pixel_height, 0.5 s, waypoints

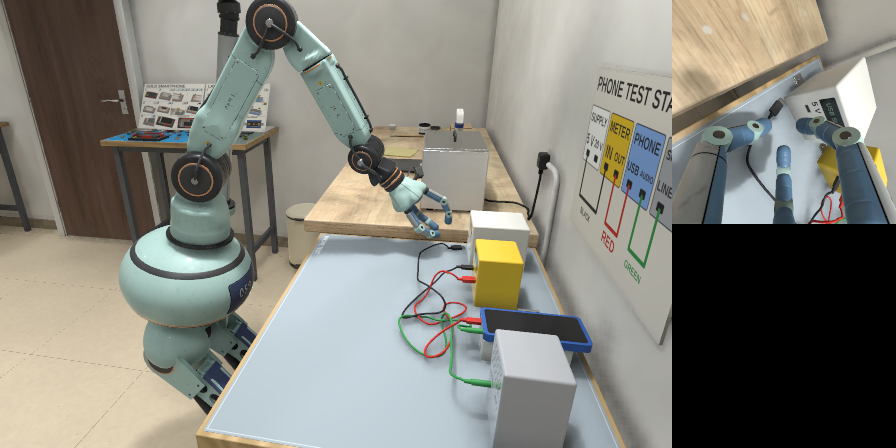R 244 423 1008, 70 70 -9, 23 -35 -91, 33, tips 0 -25 147, 21 12 147, -21 12 146. Base. Camera 489, -1 38 93, 100 2 0

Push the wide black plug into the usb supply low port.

R438227062506506499499t500501500i500500500m501500500 B500500500
